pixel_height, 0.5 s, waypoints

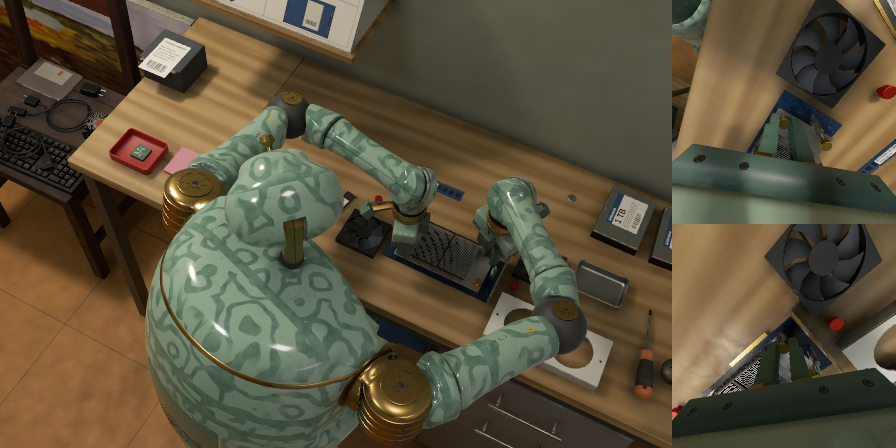R 359 1381 848, 0 100 0, 53 0 -85, 15. L 173 1381 871, -1 100 0, 18 0 98, 15. Base. Camera 1419, 2 83 56, 100 -2 0

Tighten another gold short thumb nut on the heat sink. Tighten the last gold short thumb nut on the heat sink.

R490254038500501500515 L401244039500501500510 B500500500
